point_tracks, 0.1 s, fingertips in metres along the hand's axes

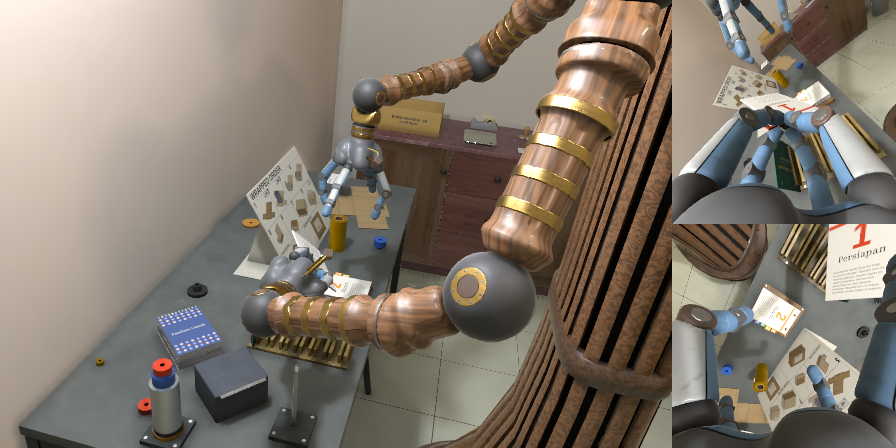R 37 -47 1402, -15 93 33, -89 -28 36, 119, tips 0 -69 179, 146 0 158, 0 70 179, -146 0 157. L -60 103 1203, 22 -18 96, 97 6 -21, 4, tips 0 12 177, 12 1 177, 0 -12 177, -12 0 177. Base. Camera 878, 7 -88 -46
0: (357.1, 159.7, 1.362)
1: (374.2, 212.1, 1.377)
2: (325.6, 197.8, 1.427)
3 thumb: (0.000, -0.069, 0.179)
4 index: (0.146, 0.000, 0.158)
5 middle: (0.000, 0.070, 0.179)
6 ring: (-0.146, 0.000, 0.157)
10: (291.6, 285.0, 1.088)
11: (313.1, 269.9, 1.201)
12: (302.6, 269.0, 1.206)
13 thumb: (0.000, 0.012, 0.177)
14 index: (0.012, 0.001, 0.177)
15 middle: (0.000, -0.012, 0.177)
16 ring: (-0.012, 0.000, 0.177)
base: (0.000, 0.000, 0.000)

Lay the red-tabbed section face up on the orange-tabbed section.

0: (348.5, 161.4, 1.346)
1: (371.8, 209.8, 1.384)
2: (317.3, 205.8, 1.382)
4 index: (0.146, 0.000, 0.157)
5 middle: (-0.001, 0.069, 0.179)
10: (300.2, 289.0, 1.102)
11: (317.0, 266.6, 1.212)
12: (308.5, 268.0, 1.217)
13 thumb: (0.000, -0.006, 0.165)
14 index: (-0.015, -0.003, 0.158)
15 middle: (0.003, 0.015, 0.158)
16 ring: (0.014, 0.004, 0.158)
